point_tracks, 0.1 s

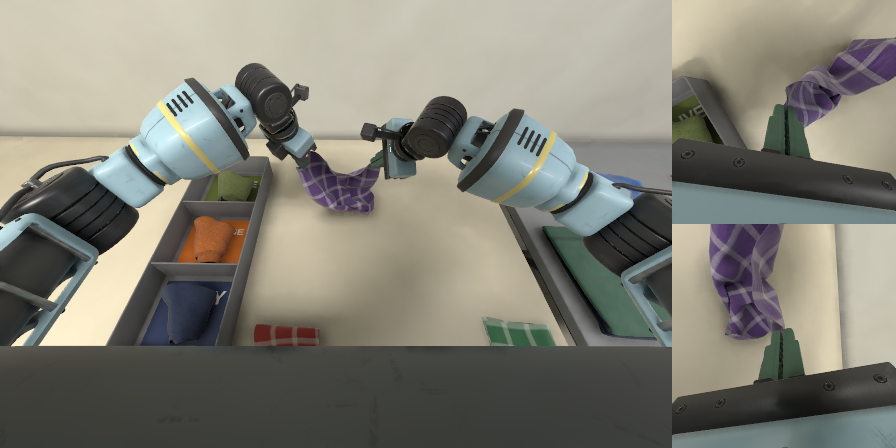R 97 -148 591, -31 3 95, -7 -100 0, 2. L -84 -152 599, 17 29 94, 76 57 -31, 2. Base. Head 0 54. Camera 1352, 0 -59 -81
0: (404.0, 145.4, 0.477)
1: (375.6, 166.1, 0.591)
2: (375.0, 157.2, 0.591)
10: (282.7, 128.6, 0.486)
11: (304.0, 163.1, 0.596)
12: (297.5, 158.7, 0.603)
base: (0.000, 0.000, 0.000)
head: (0.001, 0.940)

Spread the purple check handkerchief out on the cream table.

0: (412.2, 135.9, 0.462)
1: (380.3, 161.7, 0.574)
2: (379.6, 153.4, 0.575)
10: (276.2, 122.6, 0.467)
11: (300.9, 159.6, 0.575)
12: (295.7, 154.8, 0.582)
